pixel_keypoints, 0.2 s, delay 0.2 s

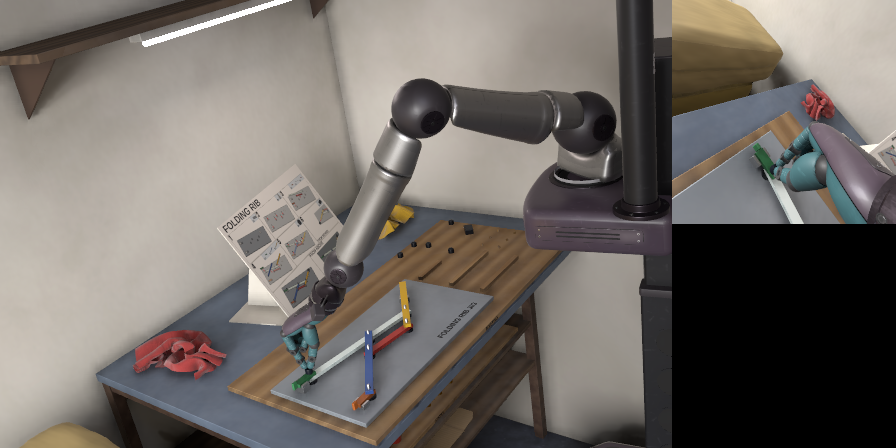R -60 282 1526, 18 91 38, -94 5 33, 0, tips 15 39 125, 16 52 126, 7 43 74, -10 41 66, -21 39 59. Base. Camera 1661, -18 -91 -38

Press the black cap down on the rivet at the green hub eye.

R460636503476712503467711503t500502500i501496499m500500498r500500498l500500498 B500500500
